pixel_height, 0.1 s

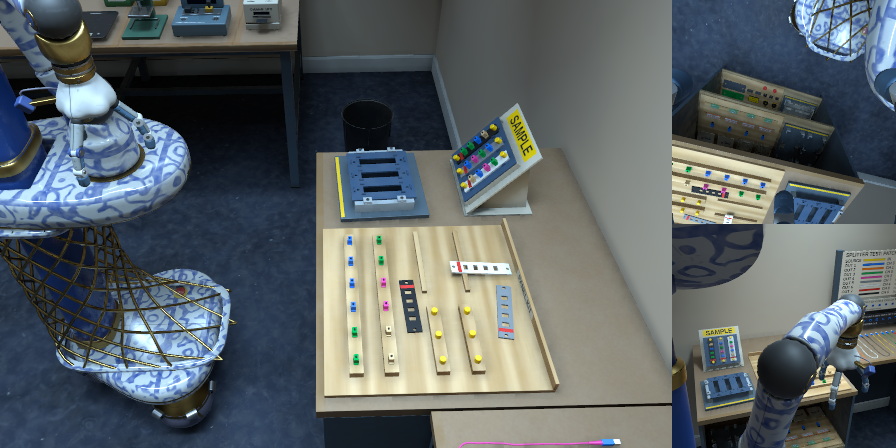R -407 620 796, 0 100 0, 19 0 98, 135, tips 0 -76 147, 65 38 147, -65 38 147. Base. Camera 962, -1 71 70, 100 1 0

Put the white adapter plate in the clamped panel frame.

R104150342500545500483t500509499i491495499m509495499
